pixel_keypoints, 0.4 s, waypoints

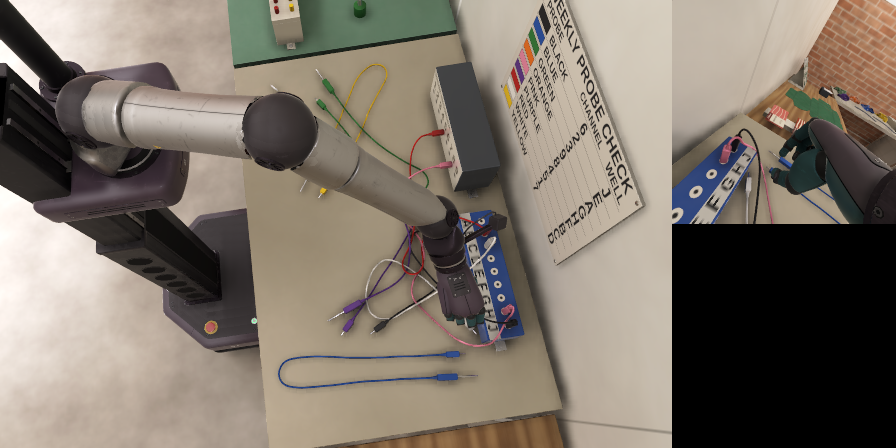R 271 172 995, 28 46 84, 20 83 -52, 10, tips 15 29 125, 15 64 125, 6 44 75, -10 40 66, -21 39 59. Base. Camera 1168, -5 -33 -94

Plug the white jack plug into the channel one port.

R600600514623621498619646500t500500500i500500500m500500500r500500500l500500500 B500500500
